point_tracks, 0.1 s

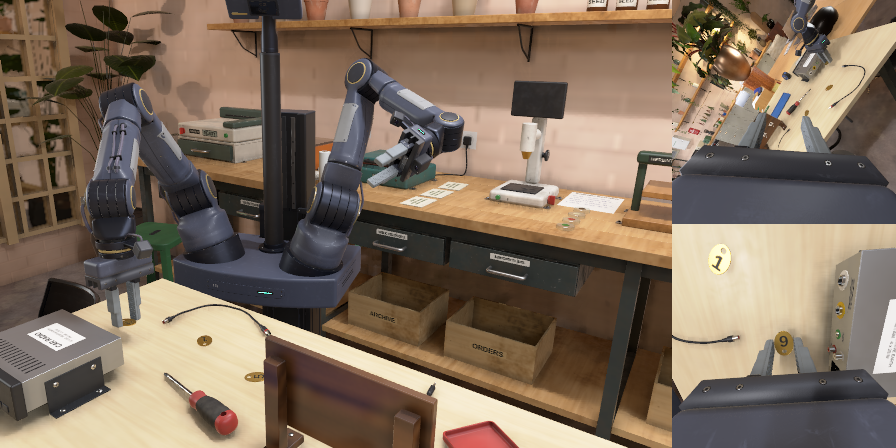R -391 172 1008, 3 97 23, -56 21 -80, 28. L 83 -104 1073, -72 44 -53, -20 61 77, 50. Camera 516, 1 -95 -30
0: (117.2, 253.8, 0.980)
1: (136.1, 311.2, 1.027)
2: (113.7, 320.0, 0.989)
10: (416.0, 148.3, 1.137)
11: (372.6, 182.2, 1.100)
12: (381.7, 158.0, 1.046)

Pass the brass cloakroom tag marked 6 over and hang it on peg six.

0: (121.1, 247.5, 0.984)
1: (140.0, 306.2, 1.026)
2: (120.6, 314.5, 0.986)
10: (414.5, 151.7, 1.122)
11: (370.3, 186.7, 1.087)
12: (375.2, 159.7, 1.037)
